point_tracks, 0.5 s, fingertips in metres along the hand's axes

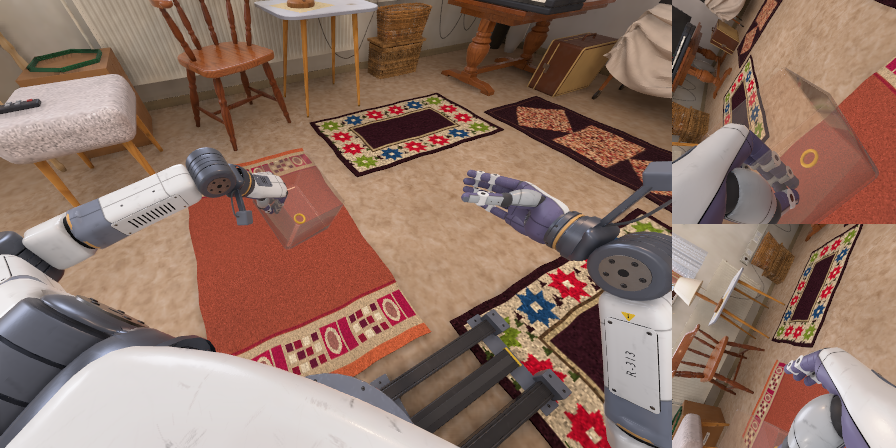R 242 -67 442, -88 -30 37, 47 -43 77, 96, tips 15 -12 123, 21 106 124, 4 106 125, -13 107 122, -28 104 102. L -167 -41 669, -15 43 89, -85 40 -34, 0, tips 15 -38 124, 21 -51 126, 5 -49 125, -12 -48 122, -27 -49 109. Head 22 50. Camera 924, 0 -64 -77
0: (551.2, 203.5, 0.398)
1: (468.6, 196.7, 0.397)
2: (471.8, 176.0, 0.486)
3 thumb: (0.015, -0.012, 0.123)
4 index: (0.021, 0.106, 0.124)
5 middle: (0.004, 0.106, 0.125)
6 ring: (-0.013, 0.107, 0.122)
7 little: (-0.028, 0.104, 0.102)
10: (269.5, 182.1, 0.562)
11: (269.7, 209.3, 0.665)
12: (276.6, 206.5, 0.672)
13 thumb: (0.015, -0.038, 0.124)
14 index: (0.021, -0.051, 0.126)
15 middle: (0.005, -0.049, 0.125)
16 ring: (-0.012, -0.048, 0.122)
17 little: (-0.027, -0.049, 0.109)
head: (0.387, 0.874)

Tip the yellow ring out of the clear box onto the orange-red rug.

0: (551.1, 203.6, 0.397)
1: (468.5, 196.7, 0.397)
2: (471.8, 176.0, 0.486)
10: (245.5, 191.8, 0.630)
11: (239.9, 208.7, 0.731)
12: (247.0, 208.3, 0.740)
13 thumb: (0.013, -0.068, 0.110)
14 index: (0.019, -0.031, 0.116)
15 middle: (0.005, -0.040, 0.120)
16 ring: (-0.012, -0.043, 0.120)
17 little: (-0.027, -0.048, 0.108)
